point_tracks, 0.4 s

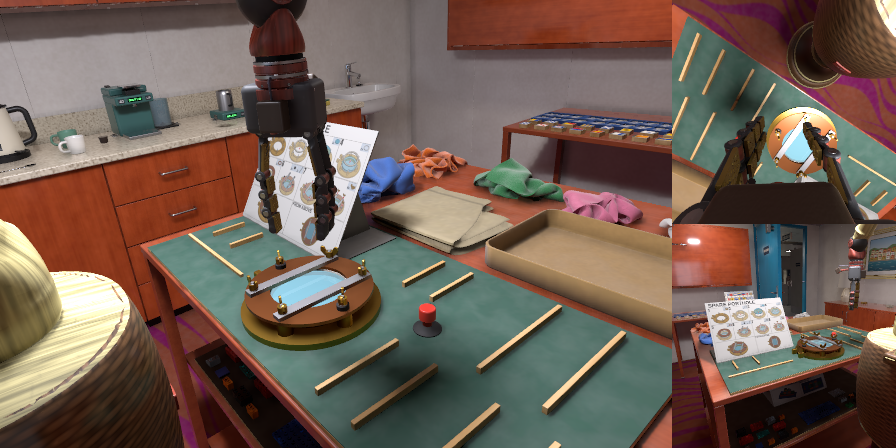R -50 -7 617, 8 91 40, -95 -5 30, 60. Base. Camera 487, -8 -91 -40
0: (287.2, 129.7, 0.569)
1: (325.9, 219.4, 0.605)
2: (270.9, 216.7, 0.629)
base: (0.000, 0.000, 0.000)

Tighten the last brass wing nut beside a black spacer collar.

0: (288.8, 106.6, 0.585)
1: (318.7, 192.5, 0.634)
2: (279.4, 196.6, 0.631)
